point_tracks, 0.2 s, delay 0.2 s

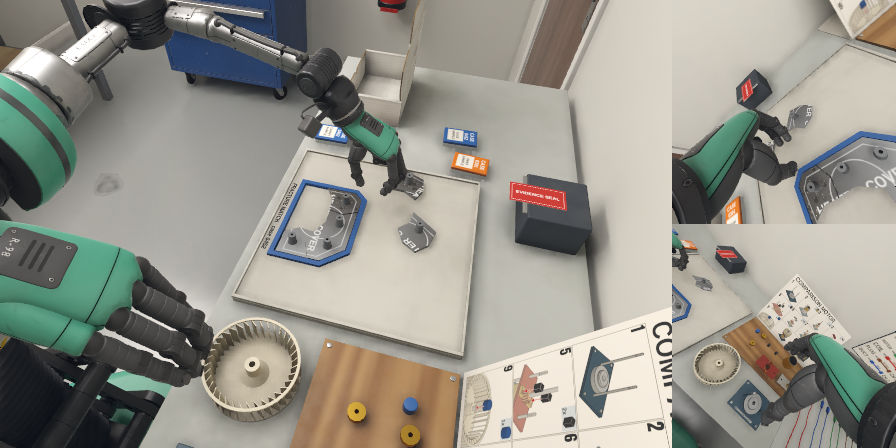R -170 90 366, -2 67 74, 100 2 0, 96, tips 15 -12 123, 21 106 124, 4 106 125, -13 107 122, -28 104 102. L 68 -74 821, 0 65 76, -95 -23 19, 32, tips 15 -23 125, 24 -69 126, 6 -70 125, -10 -40 66, -21 -39 60. Base. Camera 653, 2 -66 -75
0: (63.4, 238.0, 0.277)
1: (55.9, 331.0, 0.366)
2: (198.1, 334.5, 0.366)
3: (0.015, -0.012, 0.123)
4: (0.021, 0.106, 0.124)
5: (0.004, 0.106, 0.125)
6: (-0.013, 0.107, 0.122)
7: (-0.028, 0.104, 0.102)
10: (377.3, 129.2, 0.730)
11: (358.8, 179.3, 0.826)
12: (386.1, 185.4, 0.816)
13: (0.015, -0.023, 0.125)
14: (0.024, -0.069, 0.126)
15: (0.006, -0.070, 0.125)
16: (-0.010, -0.040, 0.066)
17: (-0.021, -0.039, 0.060)
base: (0.000, 0.000, 0.000)

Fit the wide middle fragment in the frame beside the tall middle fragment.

0: (64.7, 238.6, 0.278)
1: (56.8, 331.3, 0.367)
2: (198.9, 334.8, 0.367)
10: (417.0, 147.0, 0.717)
11: (396.2, 192.3, 0.819)
12: (419.1, 206.7, 0.796)
17: (-0.021, -0.040, 0.060)
